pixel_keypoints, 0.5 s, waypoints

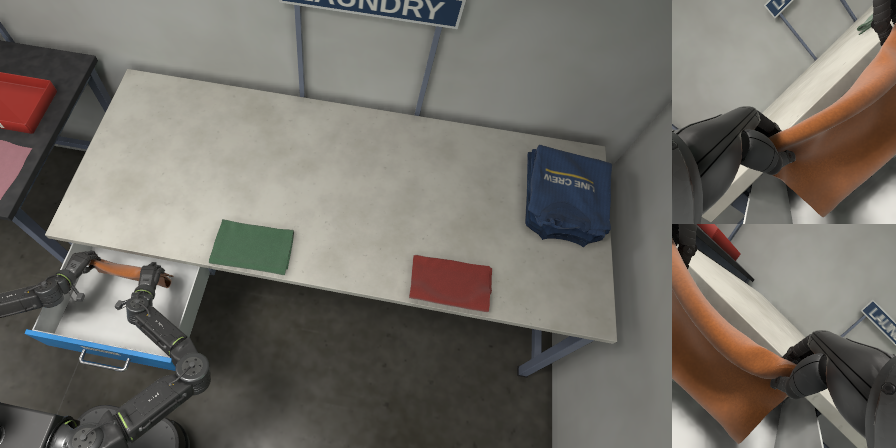R -630 167 1771, -1 -3 100, 2 -100 -3, 4, tips 14 31 104, 19 48 106, 4 47 105, -11 41 103, -23 42 92. L -833 132 1784, 15 1 99, -32 95 4, 1, tips 13 -34 103, 17 -49 106, 3 -48 106, -11 -42 103, -23 -42 92. Base. Camera 2467, 2 -45 -89

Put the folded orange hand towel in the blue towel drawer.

R310583524322577523322572523t503533483i497479491m500491496r500499499l500499500 L245564524266561523267557523t504471484i499520491m501510495r500501500 B500500500
